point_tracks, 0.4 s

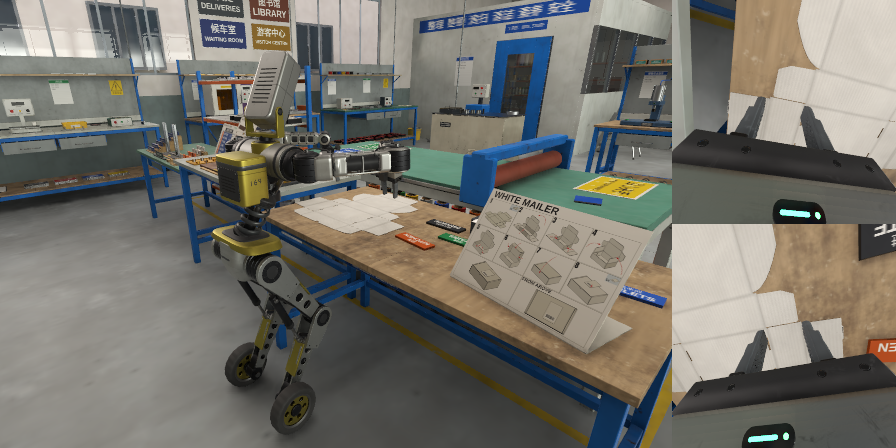R 235 -133 1649, 13 85 52, 65 33 -69, 50. L -11 -232 1926, 21 89 41, 64 19 -74, 50. Base. Camera 576, -1 -94 -35
0: (387.4, 167.0, 1.587)
1: (383.1, 190.3, 1.673)
2: (395.0, 194.6, 1.625)
10: (327.6, 154.6, 1.876)
11: (337.3, 178.0, 1.900)
12: (328.5, 176.6, 1.952)
base: (0.000, 0.000, 0.000)

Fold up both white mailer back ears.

0: (388.3, 172.3, 1.599)
1: (384.0, 195.2, 1.685)
2: (395.9, 199.7, 1.637)
10: (328.8, 159.2, 1.887)
11: (338.5, 182.4, 1.910)
12: (329.7, 180.9, 1.963)
